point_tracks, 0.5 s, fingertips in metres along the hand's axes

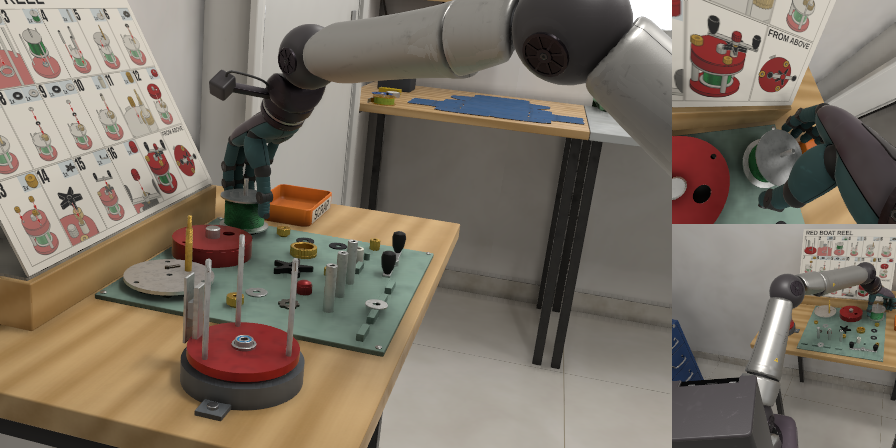R -122 -35 1069, -9 95 30, -54 -29 79, 80, tips 15 -1 125, 21 94 125, 4 94 125, -13 95 122, -28 95 107. Base. Camera 339, 8 -95 -29
0: (251.5, 111.1, 1.033)
1: (263.6, 207.6, 1.029)
2: (231.2, 188.2, 1.109)
3 thumb: (0.015, -0.001, 0.125)
4 index: (0.021, 0.094, 0.125)
5 middle: (0.004, 0.094, 0.125)
6 ring: (-0.013, 0.095, 0.122)
7 little: (-0.028, 0.095, 0.107)
base: (0.000, 0.000, 0.000)

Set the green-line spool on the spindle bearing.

0: (251.8, 115.8, 1.035)
1: (259.9, 210.0, 1.039)
2: (234.7, 194.3, 1.102)
3 thumb: (0.015, 0.009, 0.125)
4 index: (0.021, 0.081, 0.126)
5 middle: (0.004, 0.082, 0.125)
6 ring: (-0.013, 0.082, 0.122)
7 little: (-0.028, 0.086, 0.109)
